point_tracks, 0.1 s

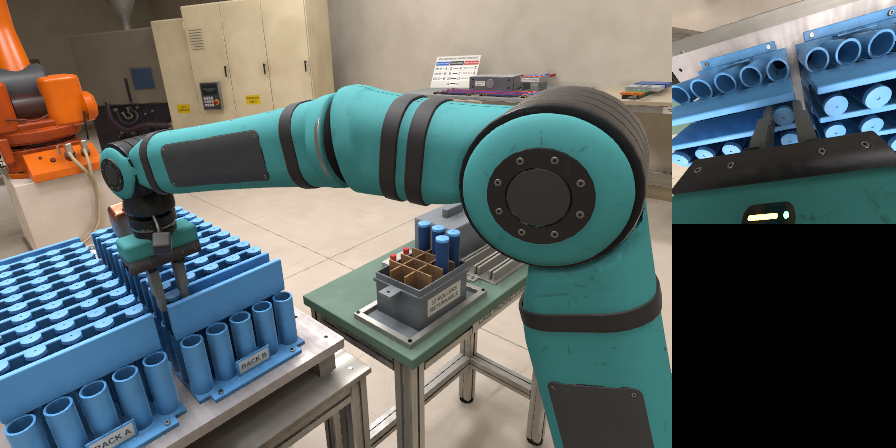R -267 122 745, 8 92 39, -75 31 -58, 26. Camera 536, -8 -92 -38
0: (155.0, 230.7, 0.699)
1: (185.2, 291.9, 0.759)
2: (158.3, 303.1, 0.732)

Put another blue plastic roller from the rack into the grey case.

0: (154.8, 229.7, 0.698)
1: (177.5, 294.1, 0.751)
2: (165.8, 299.0, 0.739)
